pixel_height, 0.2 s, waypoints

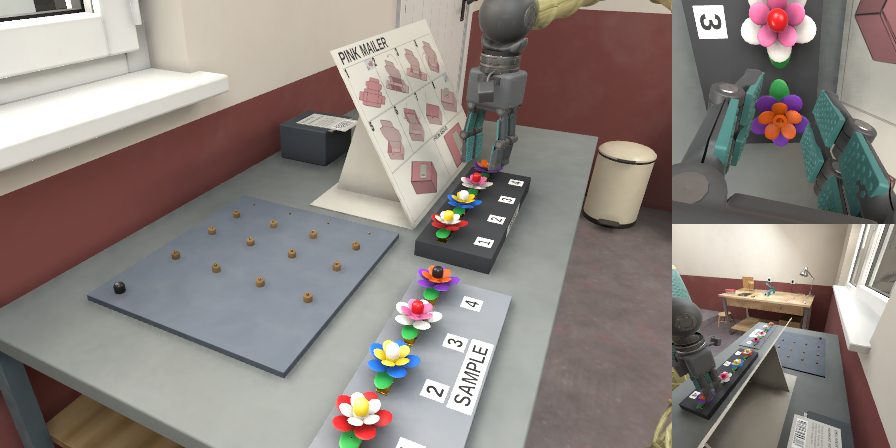R 268 328 870, -1 100 -1, -70 0 71, 43. Base. Camera 404, 0 48 88, 100 -1 0

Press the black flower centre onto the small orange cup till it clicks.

R483145096500500500486 B500500500
